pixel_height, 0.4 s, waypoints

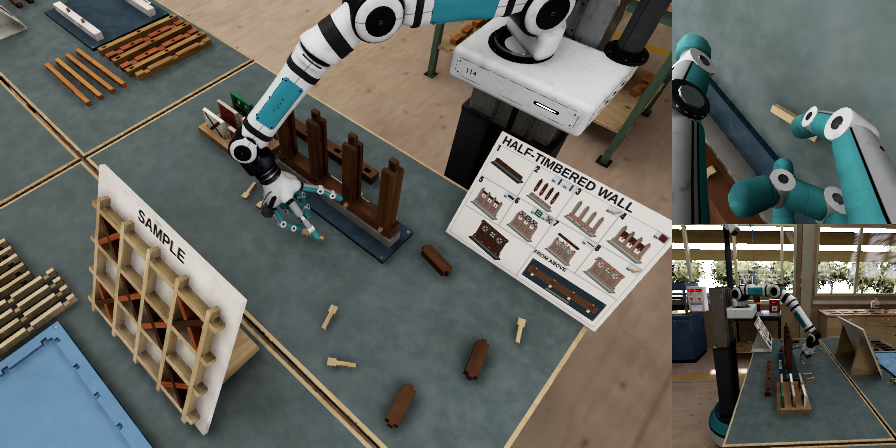R -92 945 706, 49 84 -24, -36 44 82, 76, tips 0 -94 146, 21 -7 146, -13 -17 93, -14 18 147, -104 -34 136. Base. Camera 1007, -1 81 59, 100 1 0

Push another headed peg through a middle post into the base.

R304228020500499501501i500500500m500500500r499501500l500500500 B500500500
